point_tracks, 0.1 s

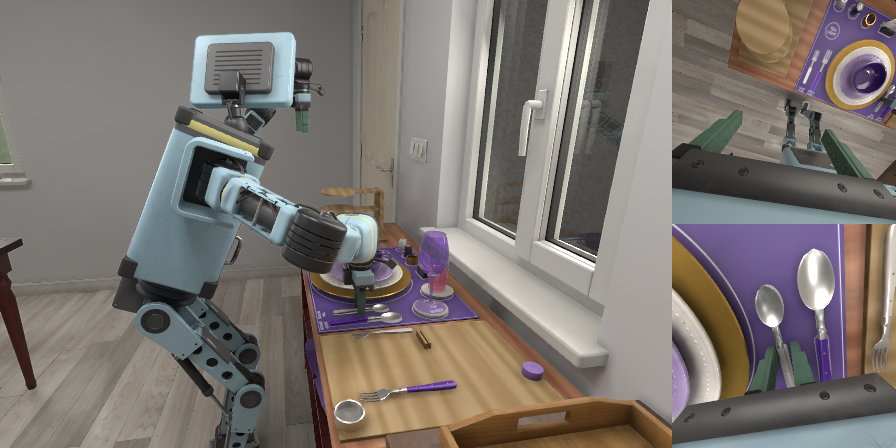R 65 228 1007, 1 96 28, 16 28 -95, 20. L -126 -354 1374, 1 96 28, 28 27 -92, 110. Base. Camera 524, -1 -96 -29
0: (359.1, 265.9, 0.974)
1: (357.3, 303.2, 1.026)
2: (360.5, 310.4, 0.988)
10: (299.9, 93.6, 1.340)
11: (304.7, 128.4, 1.314)
12: (297.8, 127.2, 1.434)
base: (0.000, 0.000, 0.000)

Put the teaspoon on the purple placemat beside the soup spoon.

0: (359.2, 263.9, 0.974)
1: (357.3, 301.0, 1.028)
2: (360.8, 308.5, 0.988)
10: (300.1, 93.6, 1.340)
11: (304.9, 128.4, 1.314)
12: (298.0, 127.2, 1.434)
